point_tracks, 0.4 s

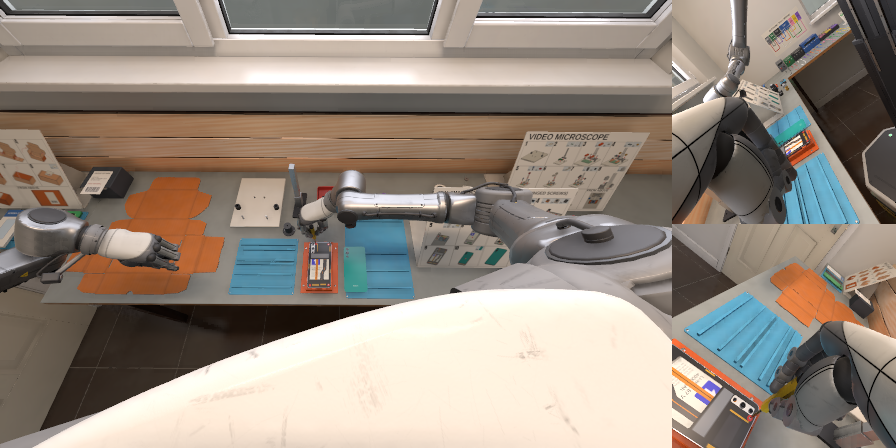R -73 28 816, -3 51 86, -100 4 -6, 4, tips 17 41 133, 25 61 134, 7 62 134, -11 36 73. L -410 108 623, 30 47 83, -95 15 26, 0, tips 23 -48 87, 19 -50 134, 6 -47 80, -11 -44 71. Base. Head -18 60. Camera 834, 0 -50 -87
0: (310.9, 211.4, 0.713)
1: (316.6, 231.3, 0.816)
2: (309.3, 231.6, 0.815)
3: (0.017, 0.041, 0.133)
4: (0.025, 0.061, 0.134)
5: (0.007, 0.062, 0.134)
6: (-0.011, 0.036, 0.073)
10: (124.9, 246.9, 0.523)
11: (169.5, 266.1, 0.625)
12: (175.7, 265.3, 0.620)
13: (0.023, -0.048, 0.087)
14: (0.019, -0.050, 0.134)
15: (0.006, -0.047, 0.080)
16: (-0.011, -0.044, 0.071)
base: (0.000, 0.000, 0.000)
head: (-0.315, 1.046)

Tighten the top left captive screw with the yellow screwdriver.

0: (310.5, 212.9, 0.713)
1: (315.2, 233.8, 0.815)
2: (310.8, 230.2, 0.821)
3: (0.021, 0.061, 0.125)
4: (0.024, 0.052, 0.131)
5: (0.006, 0.053, 0.130)
10: (125.0, 246.8, 0.523)
11: (169.6, 266.0, 0.625)
12: (175.8, 265.2, 0.620)
14: (0.018, -0.051, 0.134)
head: (-0.313, 1.046)
